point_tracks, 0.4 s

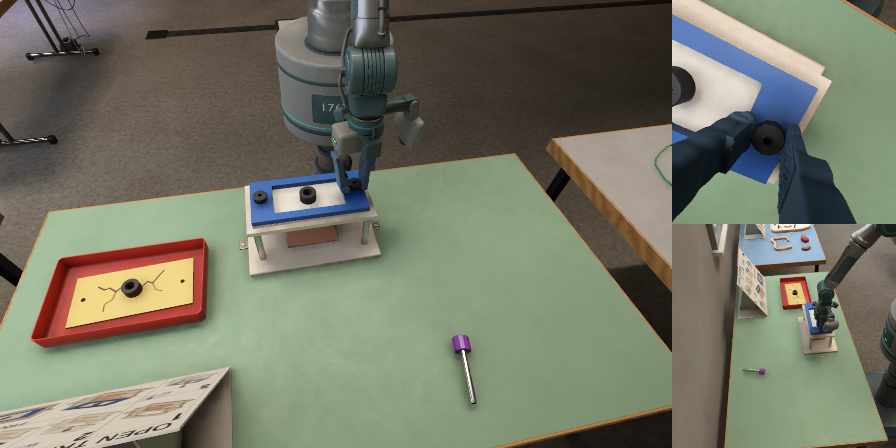R 53 -90 772, -1 64 77, 94 -26 22, 28. Base. Camera 695, 1 -64 -77
0: (363.4, 135.0, 0.680)
1: (349.1, 183.7, 0.767)
2: (369.8, 178.5, 0.778)
base: (0.000, 0.000, 0.000)

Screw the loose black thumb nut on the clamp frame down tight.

0: (362.8, 138.5, 0.672)
1: (354.9, 183.1, 0.767)
2: (362.9, 186.9, 0.760)
